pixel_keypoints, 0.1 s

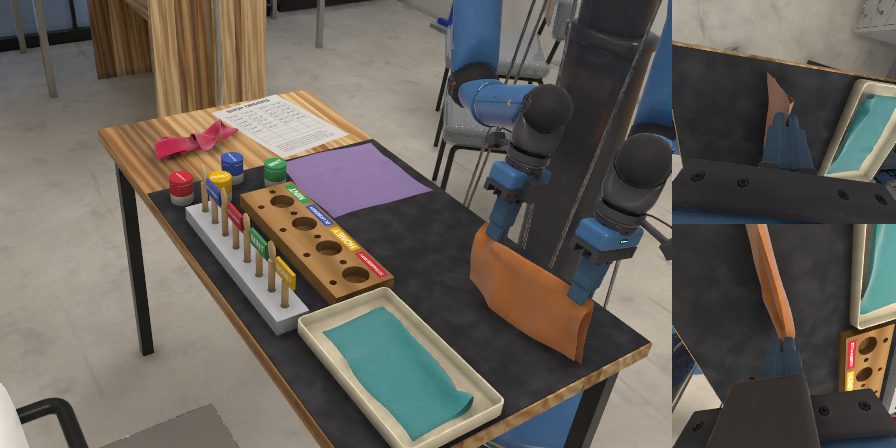R 273 13 1197, -25 86 44, -82 6 -58, 2. L 371 106 1072, -24 87 44, -82 6 -58, 2. Base. Camera 790, 6 -83 -56

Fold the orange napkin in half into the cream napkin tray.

R685405495662501493651501490 L776490493735596488745593491 B500500500
